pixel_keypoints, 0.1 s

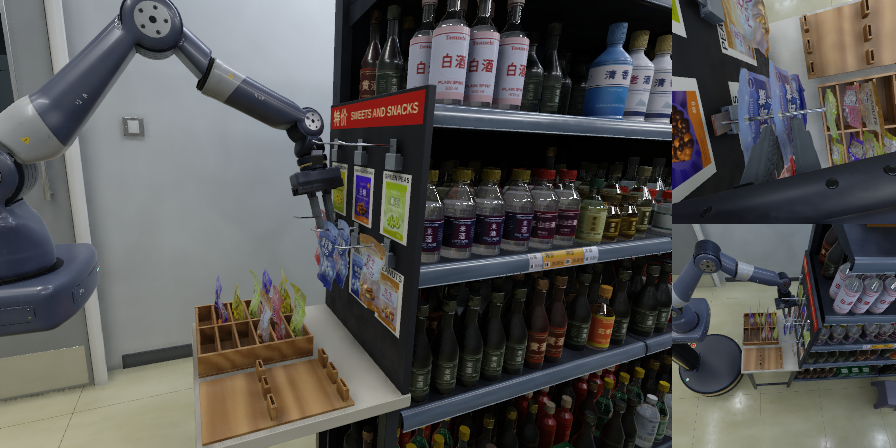R -24 -3 821, 21 98 3, -87 20 -45, 18. Camera 1203, 3 -97 -22

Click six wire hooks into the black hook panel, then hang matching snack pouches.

R474407496495480500480486500
